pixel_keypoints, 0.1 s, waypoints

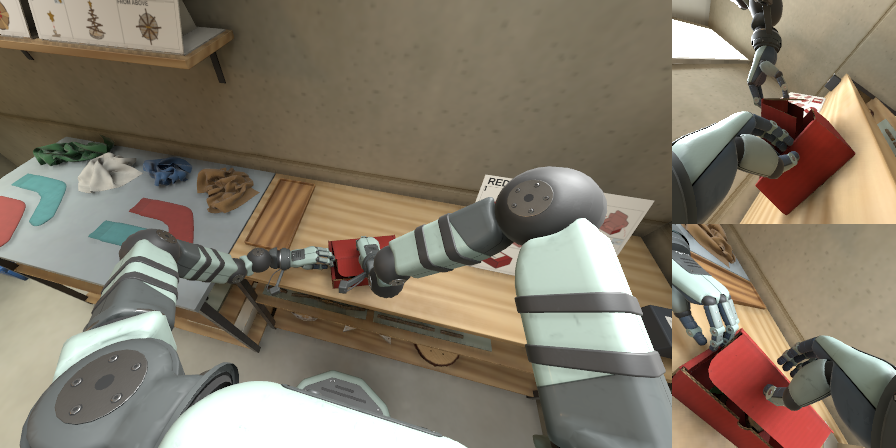R 72 92 688, -2 39 92, -11 -92 38, 33, tips 13 20 104, 17 65 105, 4 65 105, -11 64 102. L -28 128 755, 69 35 63, -71 49 50, 12, tips 13 -33 102, 18 -55 105, 4 -58 105, -11 -52 101. Base. Head 14 53. Camera 1524, 0 -60 -80

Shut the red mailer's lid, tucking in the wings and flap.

R531533507525560514523537505t500500501i500500500m500500500r500499500 L460545510487564506492560514t500500500i500506498m500505500r500500500 B500500500 E502505
